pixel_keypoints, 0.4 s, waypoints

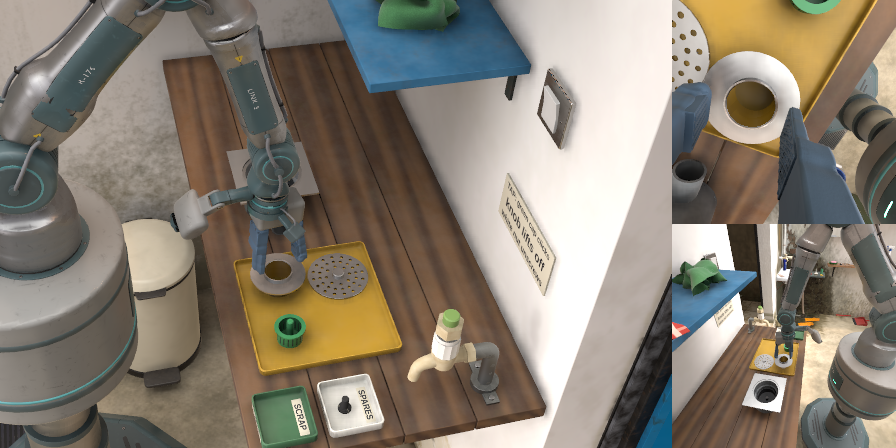R -130 68 1726, -12 73 68, -90 21 -38, 61. Camera 2176, 5 -71 -71

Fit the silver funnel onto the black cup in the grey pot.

R433499512
